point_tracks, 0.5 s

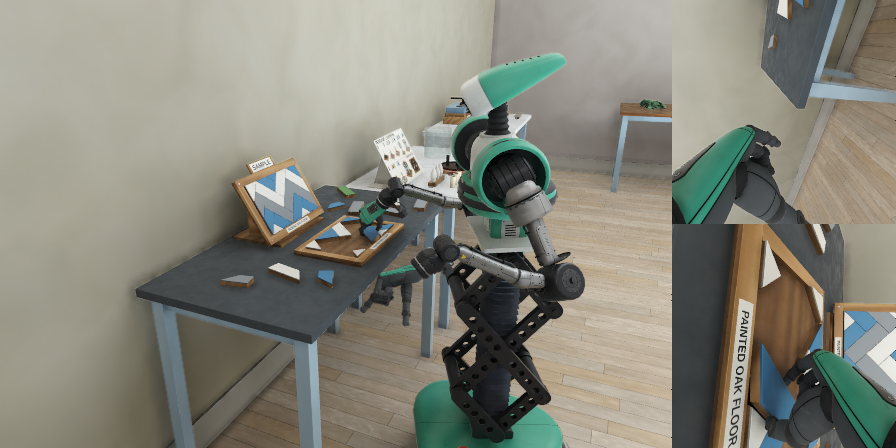R 132 28 2031, 4 59 80, -93 32 -19, 28, tips 16 18 124, 15 76 125, 6 45 63, -10 43 56, -22 42 51. L 119 223 1290, -34 91 -23, 83 18 -54, 72, tips 15 12 123, 15 -105 124, 6 -43 74, -10 -40 66, -22 -39 60. Base. Camera 773, -3 -94 -35
0: (369.7, 211.3, 1.935)
1: (374.9, 228.2, 2.036)
2: (363.6, 232.3, 2.027)
3: (0.016, 0.018, 0.124)
4: (0.015, 0.076, 0.125)
5: (0.006, 0.045, 0.063)
6: (-0.010, 0.043, 0.056)
7: (-0.022, 0.042, 0.051)
10: (398.9, 268.2, 1.318)
11: (400.2, 318.9, 1.266)
12: (367.5, 308.8, 1.315)
13: (0.015, 0.012, 0.123)
14: (0.015, -0.105, 0.124)
15: (0.006, -0.043, 0.074)
16: (-0.010, -0.040, 0.066)
17: (-0.022, -0.039, 0.060)
base: (0.000, 0.000, 0.000)

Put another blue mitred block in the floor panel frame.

0: (371.3, 211.2, 1.936)
1: (377.2, 227.9, 2.038)
2: (364.3, 232.4, 2.028)
3: (0.016, 0.013, 0.124)
4: (0.015, 0.082, 0.126)
5: (0.006, 0.045, 0.064)
7: (-0.021, 0.041, 0.052)
10: (399.0, 268.2, 1.318)
11: (400.2, 318.8, 1.266)
12: (367.5, 308.8, 1.315)
14: (0.015, -0.106, 0.124)
17: (-0.021, -0.039, 0.060)
